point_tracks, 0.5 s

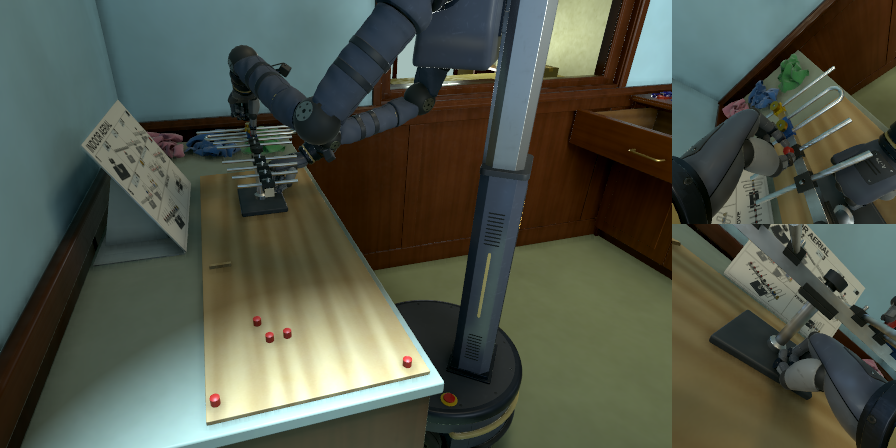R -174 -82 1256, -33 88 33, -90 -19 -39, 0, tips 34 67 99, 20 42 63, 5 40 64, -10 37 58, -22 37 54. L -232 -261 1236, 0 89 46, 28 44 -85, 2, tips 16 -34 125, 16 -59 125, 7 -44 66, -10 -42 58, -21 -40 53. Base. Camera 1298, -1 -89 -46
0: (285.9, 154.4, 1.216)
1: (276.8, 194.8, 1.260)
2: (270.1, 193.3, 1.252)
3: (0.034, 0.067, 0.099)
4: (0.020, 0.042, 0.063)
5: (0.005, 0.040, 0.064)
6: (-0.010, 0.037, 0.058)
7: (-0.022, 0.037, 0.054)
10: (247.4, 84.7, 1.180)
11: (252.0, 130.2, 1.227)
12: (251.1, 128.1, 1.245)
13: (0.016, -0.034, 0.125)
14: (0.016, -0.059, 0.125)
15: (0.007, -0.044, 0.066)
16: (-0.010, -0.042, 0.058)
17: (-0.021, -0.040, 0.053)
base: (0.000, 0.000, 0.000)

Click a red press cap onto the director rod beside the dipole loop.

0: (286.9, 159.2, 1.225)
1: (278.4, 199.0, 1.271)
2: (271.7, 197.6, 1.263)
3: (0.033, 0.056, 0.107)
4: (0.020, 0.042, 0.064)
7: (-0.022, 0.037, 0.055)
10: (247.1, 86.8, 1.183)
11: (251.7, 132.0, 1.230)
12: (250.9, 130.1, 1.247)
13: (0.016, -0.041, 0.122)
14: (0.016, -0.052, 0.123)
15: (0.007, -0.044, 0.067)
17: (-0.021, -0.041, 0.053)
